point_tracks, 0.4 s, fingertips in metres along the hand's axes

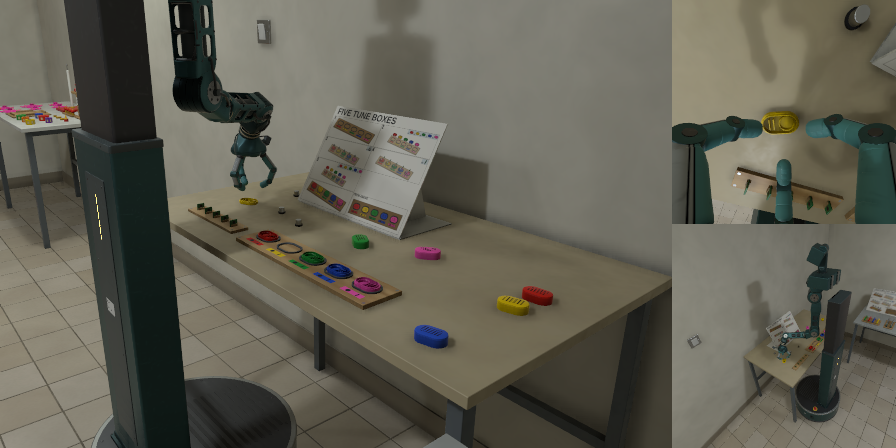R -246 -107 1691, -1 95 30, 53 26 -81, 55, tips 0 -35 141, 31 18 141, -31 18 142. Base. Camera 495, 0 -95 -32
0: (247.5, 144.1, 1.655)
1: (243.9, 182.9, 1.721)
2: (254.6, 188.4, 1.661)
3 thumb: (0.000, -0.035, 0.141)
4 index: (0.031, 0.018, 0.141)
5 middle: (-0.031, 0.018, 0.142)
base: (0.000, 0.000, 0.000)

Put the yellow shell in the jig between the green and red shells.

0: (245.6, 148.1, 1.663)
1: (241.9, 186.3, 1.731)
2: (253.9, 192.0, 1.672)
5 middle: (-0.032, 0.018, 0.142)
